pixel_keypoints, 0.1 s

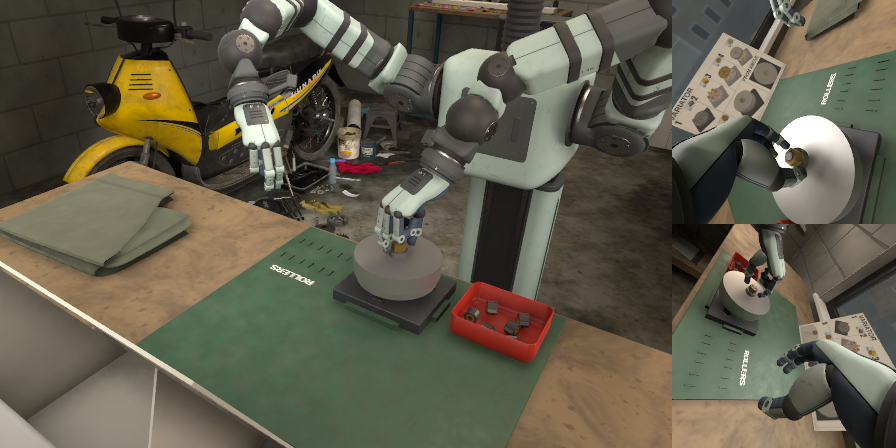R -110 -76 864, -2 87 50, 35 47 -81, 45, tips 12 10 104, 20 68 105, 5 68 105, -8 34 55. L 94 27 796, -1 87 49, 88 -22 42, 18, tips 13 -18 105, 12 -61 105, 5 -36 63, -8 -34 56. Base. Camera 519, 1 -87 -49

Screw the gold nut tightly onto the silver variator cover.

R429321498428417498437442498t499500500i500500500m500500500r500500500 L569416497572524494553529502t500494500i500507500m500500499r500500500 B500500500
